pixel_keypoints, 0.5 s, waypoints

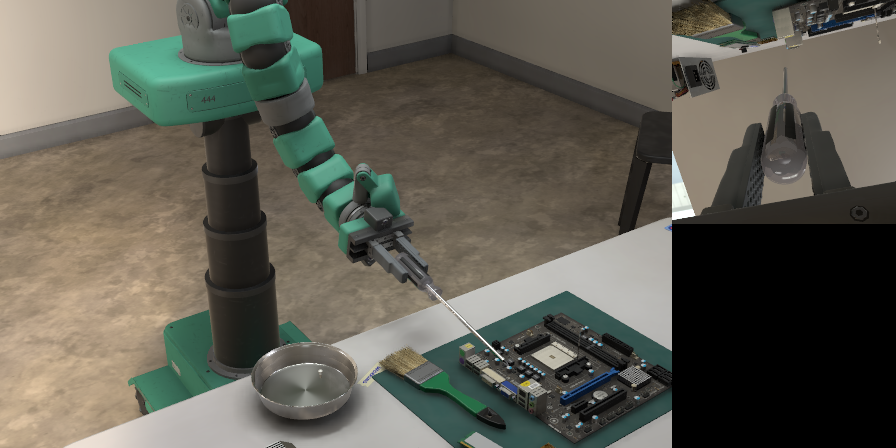R 113 70 1438, 52 55 -65, 85 -27 46, 27. Camera 846, -4 -88 -46

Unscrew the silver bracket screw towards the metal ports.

R554375446588476476600467463
